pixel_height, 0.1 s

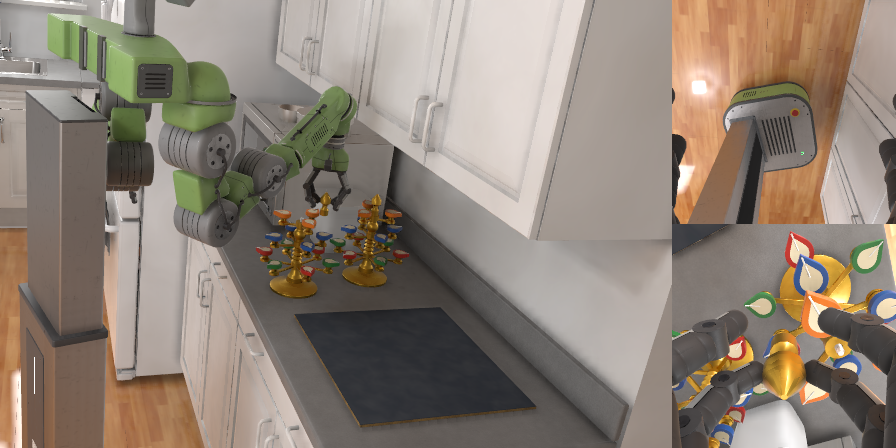R 52 616 1827, 0 100 3, -100 0 6, 42, tips 18 -29 147, 18 29 147, -18 19 146, -18 -20 146. L -568 766 2067, 0 100 0, 92 0 39, 126, tips 18 74 147, 18 -74 147, -18 -74 147, -18 74 147. Base. Camera 893, 4 35 94, 99 -13 0

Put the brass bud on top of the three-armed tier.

R319189297501457500501i500500500m500483494r500517494 L106197127500500500500 B500500500
